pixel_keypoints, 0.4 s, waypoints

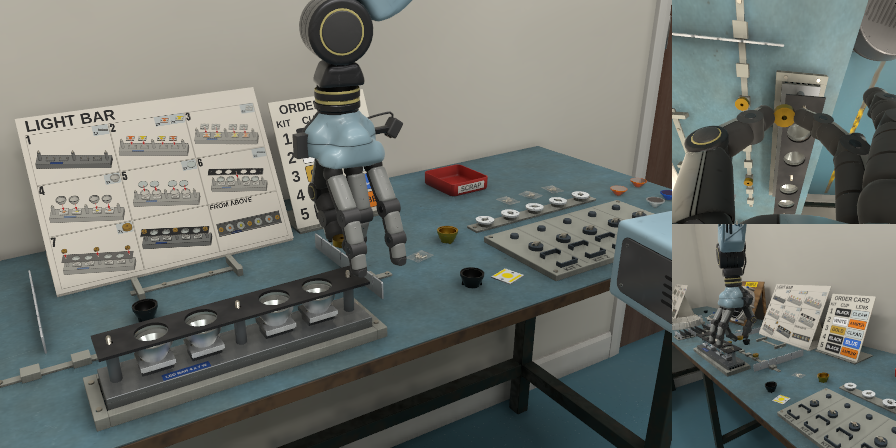R 8 12 926, 3 92 38, 49 32 -81, 19, tips 0 -22 175, 30 95 176, 0 21 178, -30 95 176. Base. Camera 1308, -4 -92 -39

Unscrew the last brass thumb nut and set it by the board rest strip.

R498382524503497517499506529t500512496i500500500m500481493r500500500 B500500500
